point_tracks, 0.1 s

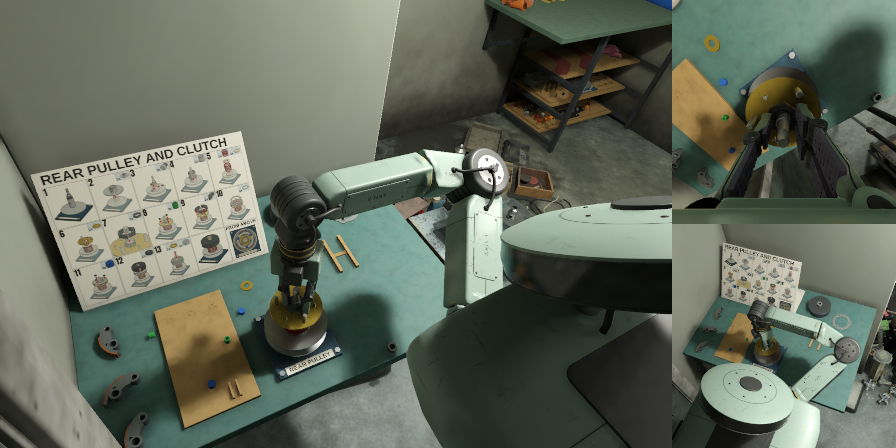R -76 143 860, -7 70 71, 99 15 -5, 29. Base. Camera 1699, 7 -70 -71
0: (296.4, 256.6, 0.775)
1: (283.3, 295.1, 0.861)
2: (308.2, 299.0, 0.859)
base: (0.000, 0.000, 0.000)

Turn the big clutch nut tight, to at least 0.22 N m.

0: (296.0, 258.1, 0.778)
1: (284.6, 293.5, 0.869)
2: (306.9, 303.0, 0.857)
